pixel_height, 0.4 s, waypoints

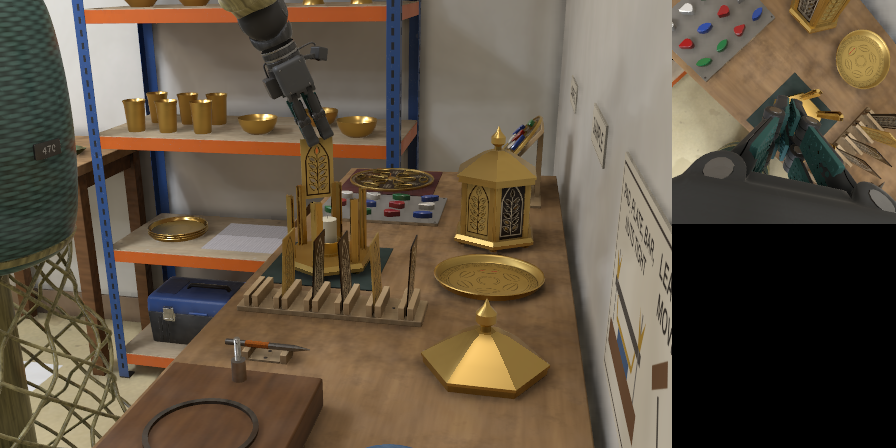R -40 263 1336, 38 92 11, 27 0 -96, 2. Base. Camera 502, -1 31 95, 100 2 0

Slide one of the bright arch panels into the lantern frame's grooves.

R317160185500500500498 B500500500
